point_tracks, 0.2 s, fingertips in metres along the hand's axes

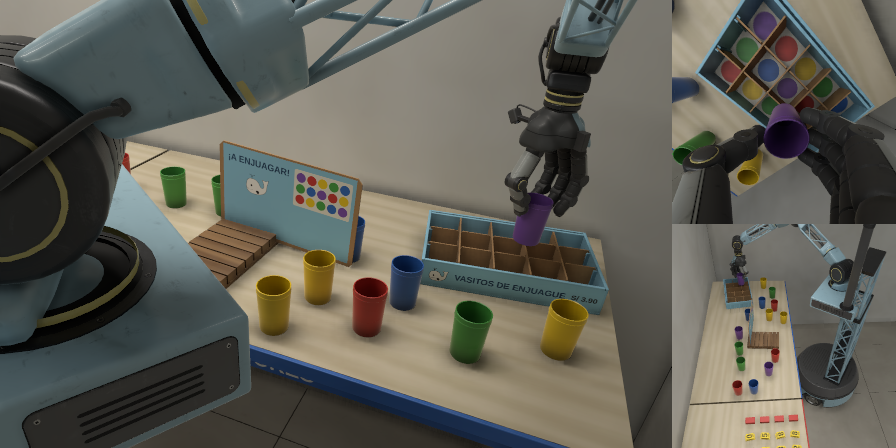R 372 -43 943, -5 87 48, 89 -18 42, 50, tips 0 -35 175, 30 29 177, 0 38 179, -30 31 177. Base. Camera 584, 5 -87 -49
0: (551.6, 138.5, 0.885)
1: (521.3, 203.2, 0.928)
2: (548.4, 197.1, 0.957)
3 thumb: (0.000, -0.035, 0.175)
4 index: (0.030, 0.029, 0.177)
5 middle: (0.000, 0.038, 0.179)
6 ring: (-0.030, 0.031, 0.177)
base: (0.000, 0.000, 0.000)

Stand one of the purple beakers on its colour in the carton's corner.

0: (586.0, 147.2, 0.863)
1: (556.7, 212.6, 0.909)
2: (576.9, 207.0, 0.933)
3 thumb: (0.000, -0.029, 0.174)
4 index: (0.030, 0.030, 0.177)
5 middle: (0.000, 0.029, 0.177)
